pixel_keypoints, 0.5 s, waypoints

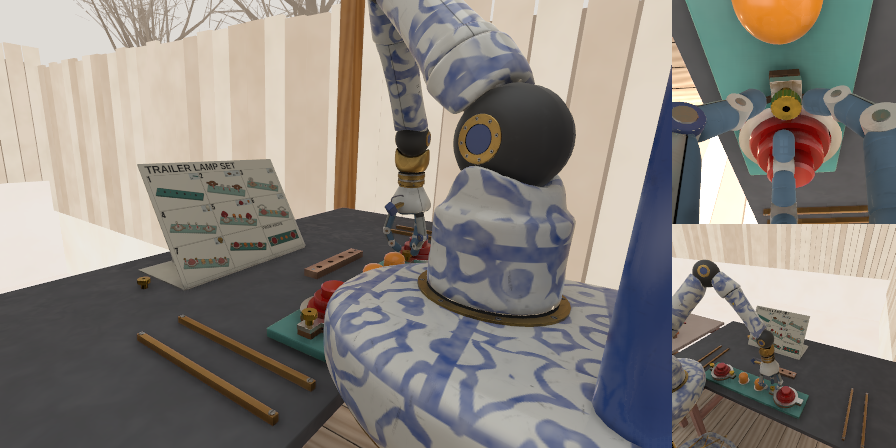R 173 53 855, 3 95 32, -38 -29 88, 31, tips 0 -23 147, 21 12 146, -20 12 146. Base. Camera 319, 3 -97 -23

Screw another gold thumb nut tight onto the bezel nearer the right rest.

R573459500580532525561532475t500500500i500500500m500500500
